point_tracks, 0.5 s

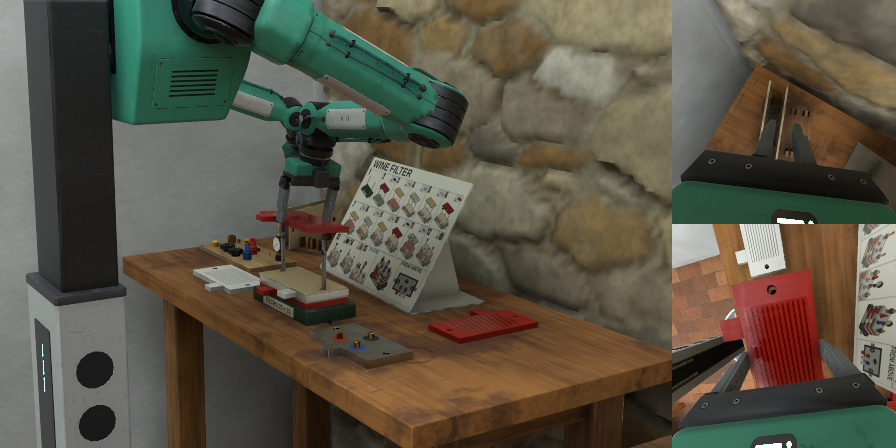R -67 -16 2129, -18 94 29, 84 0 54, 99. L -53 -112 2692, 28 79 54, 78 13 -61, 24. Base. Camera 1457, 0 -98 -21
0: (313.2, 160.3, 2.094)
1: (278.0, 215.3, 2.097)
2: (327.3, 215.4, 2.161)
10: (301.0, 142.2, 2.628)
11: (321.2, 181.2, 2.679)
12: (308.4, 179.5, 2.705)
base: (0.000, 0.000, 0.000)

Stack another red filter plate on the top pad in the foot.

0: (312.8, 159.8, 2.093)
1: (279.6, 214.9, 2.099)
2: (325.1, 215.0, 2.158)
10: (300.6, 143.5, 2.629)
11: (320.7, 182.4, 2.680)
12: (307.8, 180.6, 2.707)
